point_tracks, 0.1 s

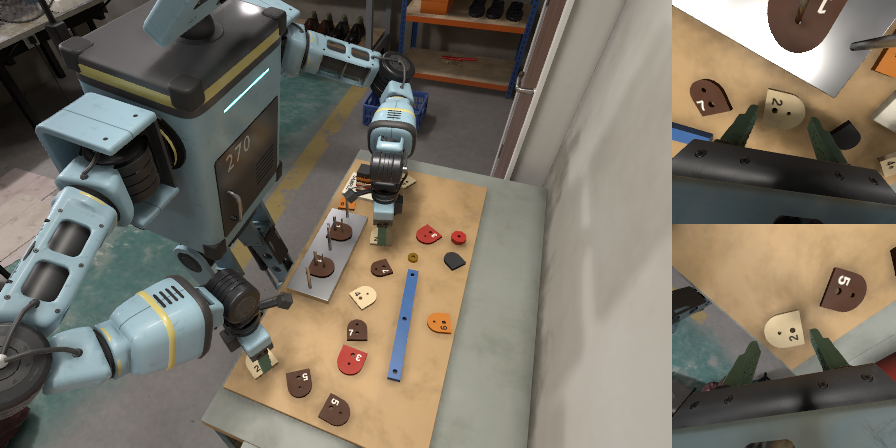R -165 263 831, 4 69 73, 63 55 -55, 70. L 122 15 1068, 3 69 73, 12 -72 68, 70. Base. Camera 840, -4 -68 -73
0: (242.4, 321.0, 0.744)
1: (243.5, 335.5, 0.856)
2: (266.3, 367.0, 0.806)
10: (383.6, 195.2, 0.981)
11: (381.9, 216.5, 1.098)
12: (380.4, 241.5, 1.037)
base: (0.000, 0.000, 0.000)

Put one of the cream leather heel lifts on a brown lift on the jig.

10: (382.9, 199.8, 0.992)
11: (381.5, 220.3, 1.110)
12: (379.7, 245.3, 1.049)
